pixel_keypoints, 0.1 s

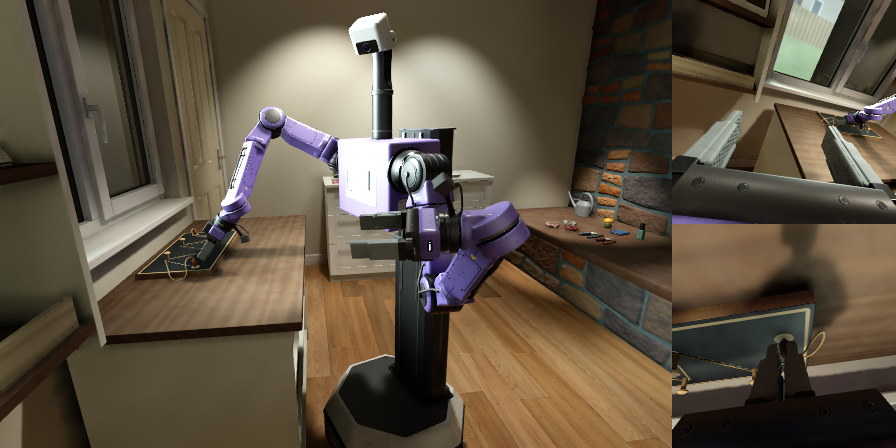R -450 105 1219, -58 80 16, 11 27 -96, 9. L 46 18 605, -97 4 24, 20 -41 89, 94. Base. Camera 473, -4 -96 -27

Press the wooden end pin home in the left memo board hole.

R381494494367537494366541502 L599510500530494500521539500 B500500500
